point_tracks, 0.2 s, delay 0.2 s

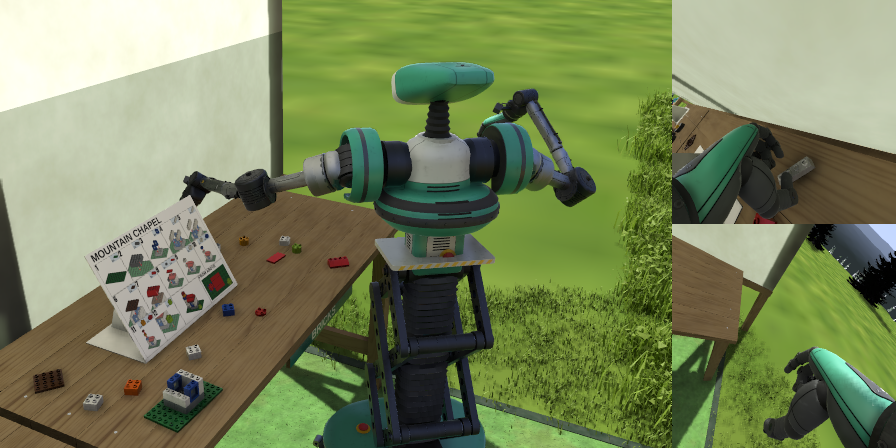R 520 -258 2213, -3 90 43, -56 -37 74, 49, tips 15 3 124, 15 91 125, 7 44 74, -10 40 66, -22 39 59. L -530 57 2119, -3 90 43, 89 -17 42, 12, tips 17 -28 106, 17 -66 108, 6 -43 74, -10 -40 66, -22 -39 60. Base. Camera 1798, 3 -90 -43
0: (493.4, 112.1, 2.162)
1: (496.2, 149.6, 2.188)
2: (481.2, 143.8, 2.239)
3: (0.015, 0.003, 0.124)
4: (0.015, 0.091, 0.125)
5: (0.007, 0.044, 0.074)
6: (-0.010, 0.040, 0.066)
7: (-0.022, 0.039, 0.059)
10: (168.4, 206.7, 2.067)
11: (176.2, 239.5, 2.125)
12: (166.4, 241.4, 2.112)
13: (0.017, -0.028, 0.106)
14: (0.017, -0.066, 0.108)
15: (0.006, -0.043, 0.074)
16: (-0.010, -0.040, 0.066)
17: (-0.022, -0.039, 0.060)
base: (0.000, 0.000, 0.000)

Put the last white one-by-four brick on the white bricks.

3: (0.015, 0.004, 0.125)
7: (-0.021, 0.038, 0.059)
10: (169.2, 214.1, 2.076)
11: (177.3, 246.5, 2.135)
12: (167.5, 248.5, 2.121)
15: (0.006, -0.044, 0.074)
